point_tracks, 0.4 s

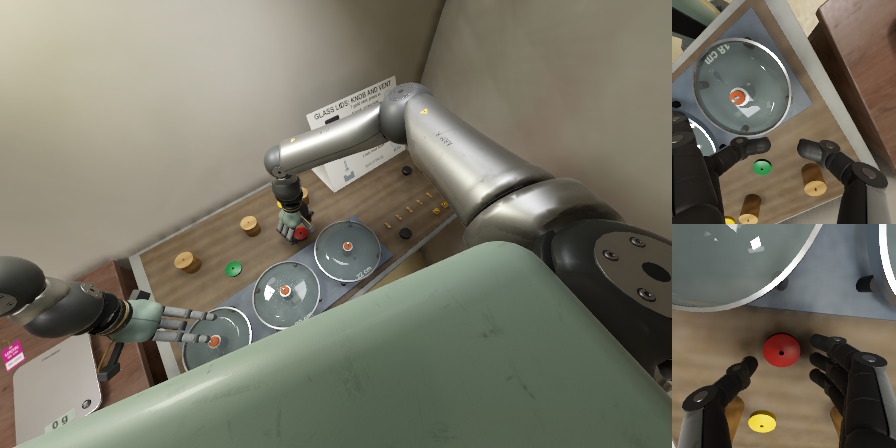R -129 20 781, -1 50 86, -67 63 -38, 60, tips 0 -40 145, 23 37 147, 0 37 147, -23 37 147. L -395 242 528, 0 51 86, -100 -4 2, 27, tips 0 23 129, 23 -102 130, 0 -21 130, -23 -103 129. Base. Camera 734, 0 -51 -86
0: (292.6, 209.5, 0.677)
1: (306.2, 221.4, 0.796)
2: (289.4, 236.1, 0.766)
3: (0.000, -0.040, 0.145)
4: (0.023, 0.037, 0.147)
5: (0.000, 0.037, 0.147)
6: (-0.023, 0.037, 0.147)
10: (126.6, 318.6, 0.424)
11: (157.5, 325.2, 0.528)
12: (177.0, 326.1, 0.527)
13: (0.000, 0.023, 0.129)
14: (0.023, -0.102, 0.130)
15: (0.000, -0.021, 0.130)
16: (-0.023, -0.103, 0.129)
base: (0.000, 0.000, 0.000)

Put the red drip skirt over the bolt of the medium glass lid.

0: (293.5, 211.5, 0.692)
1: (306.7, 222.9, 0.810)
2: (290.3, 237.4, 0.781)
3: (0.000, -0.039, 0.145)
4: (0.023, 0.038, 0.147)
5: (0.000, 0.038, 0.147)
6: (-0.023, 0.038, 0.147)
10: (126.6, 318.6, 0.424)
11: (157.4, 325.2, 0.528)
12: (177.0, 326.1, 0.527)
14: (0.023, -0.103, 0.129)
15: (0.000, -0.022, 0.130)
16: (-0.023, -0.102, 0.129)
